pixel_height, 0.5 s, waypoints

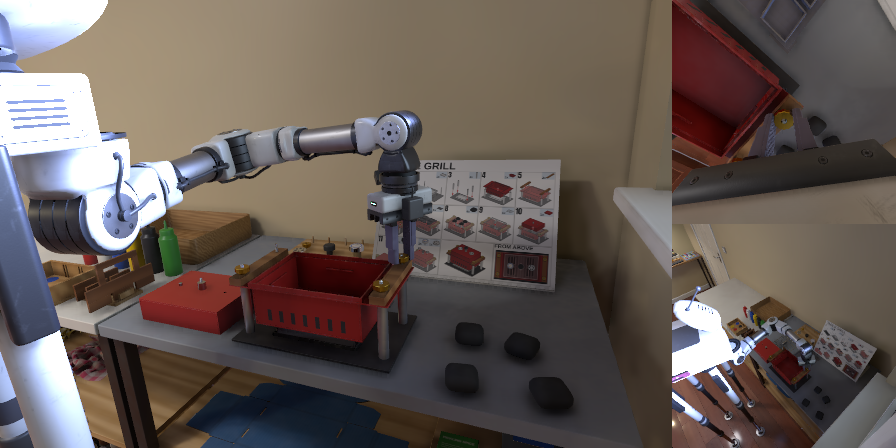R 102 275 726, 0 100 1, 87 0 50, 25. Base. Camera 423, -2 28 96, 100 6 0

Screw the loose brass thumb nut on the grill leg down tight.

R400254146499626501475 B500500500
